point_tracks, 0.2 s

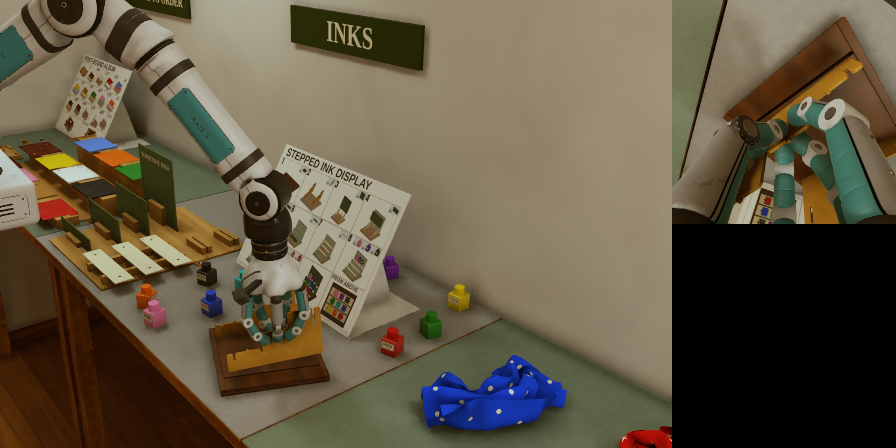R -103 187 1283, 4 92 38, -19 -37 91, 2, tips 0 -8 146, 20 -10 147, 7 7 146, -5 7 146, -20 -6 147. Base. Camera 1617, 0 -92 -38
0: (270.5, 268.5, 1.238)
1: (276.2, 334.5, 1.273)
2: (274.7, 328.2, 1.293)
3: (0.000, -0.008, 0.146)
4: (0.020, -0.010, 0.147)
5: (0.007, 0.007, 0.146)
6: (-0.005, 0.007, 0.146)
7: (-0.020, -0.006, 0.147)
base: (0.000, 0.000, 0.000)

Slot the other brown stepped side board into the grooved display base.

0: (269.4, 271.0, 1.242)
1: (276.1, 336.5, 1.277)
2: (275.1, 330.8, 1.296)
3: (0.000, -0.006, 0.145)
4: (0.018, -0.006, 0.146)
5: (0.001, 0.002, 0.143)
6: (0.004, -0.003, 0.137)
7: (-0.020, 0.001, 0.146)
